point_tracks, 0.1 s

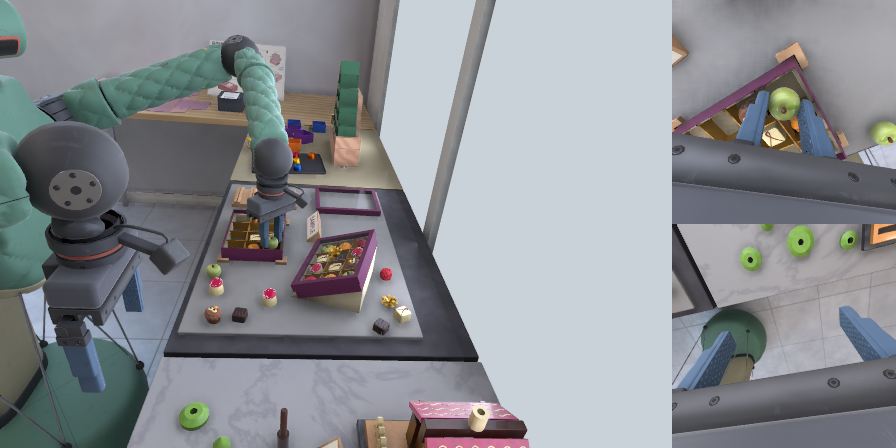R -255 131 478, -9 86 50, 6 51 -86, 110. L -157 36 1003, -9 86 50, -65 33 -69, 32. Base. Camera 1428, 9 -86 -50
0: (93.0, 250.9, 0.417)
1: (134.1, 299.0, 0.534)
2: (89.0, 384.1, 0.422)
10: (270.9, 193.6, 0.943)
11: (262.1, 241.8, 0.986)
12: (278.1, 234.2, 1.021)
base: (0.000, 0.000, 0.000)

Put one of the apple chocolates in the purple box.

0: (93.1, 251.0, 0.417)
1: (134.2, 299.2, 0.534)
2: (89.1, 384.3, 0.422)
10: (270.8, 197.0, 0.947)
11: (262.3, 244.8, 0.989)
12: (278.1, 237.2, 1.024)
